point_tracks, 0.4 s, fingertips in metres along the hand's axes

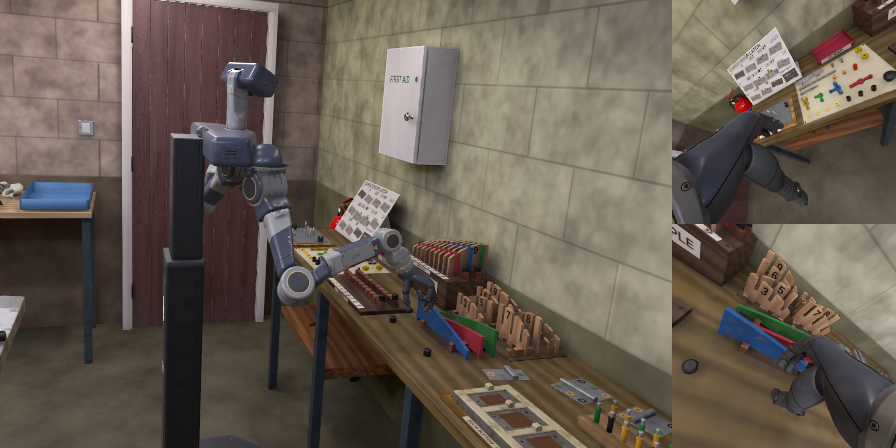R 240 246 1815, -6 98 21, 98 2 20, 32, tips 14 23 124, 24 70 125, 6 70 125, -10 40 66, -22 39 60. L -342 -156 2545, -8 97 21, -83 6 -56, 96, tips 15 12 123, 21 -106 124, 4 -106 125, -13 -107 122, -28 -104 102. Base. Camera 710, 7 -97 -22
0: (419.6, 266.9, 1.790)
1: (407.4, 305.8, 1.810)
2: (424.2, 305.7, 1.820)
3 thumb: (0.014, 0.023, 0.124)
4 index: (0.024, 0.070, 0.125)
5 middle: (0.006, 0.070, 0.125)
6 ring: (-0.010, 0.040, 0.066)
7 little: (-0.022, 0.039, 0.060)
10: (254.4, 156.8, 2.519)
11: (240.2, 185.9, 2.512)
12: (265.4, 185.3, 2.577)
13 thumb: (0.015, 0.012, 0.123)
14 index: (0.021, -0.106, 0.124)
15 middle: (0.004, -0.106, 0.125)
16 ring: (-0.013, -0.107, 0.122)
17 little: (-0.028, -0.104, 0.102)
base: (0.000, 0.000, 0.000)

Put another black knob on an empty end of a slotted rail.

0: (429.4, 279.1, 1.705)
1: (415.9, 319.2, 1.728)
2: (434.0, 319.7, 1.734)
3 thumb: (0.015, 0.023, 0.124)
4 index: (0.024, 0.071, 0.125)
7 little: (-0.021, 0.039, 0.059)
10: (254.4, 156.8, 2.519)
11: (240.2, 185.8, 2.512)
12: (265.4, 185.2, 2.577)
